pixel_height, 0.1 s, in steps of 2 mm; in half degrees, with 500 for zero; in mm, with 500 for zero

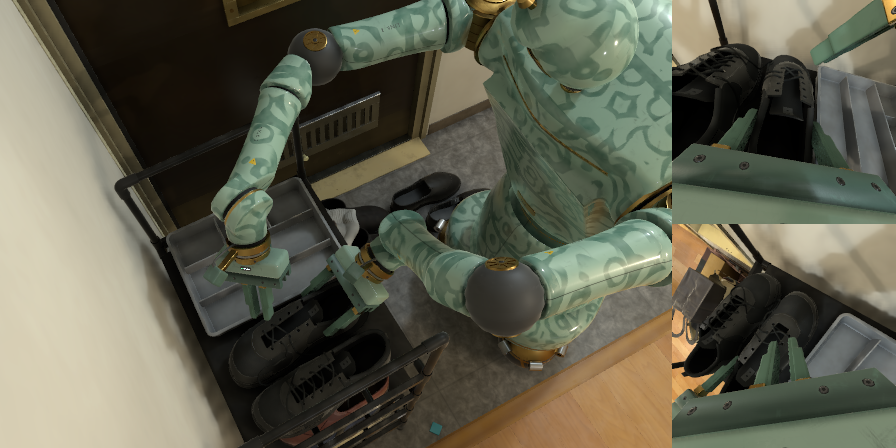R -146 947 331, 5 87 -50, -95 19 23, 14. L -49 997 347, -70 60 -40, -50 0 87, 72. Camera 1680, -2 89 46, 100 2 0

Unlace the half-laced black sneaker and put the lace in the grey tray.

R264326363501500500500 L320312335502501497490
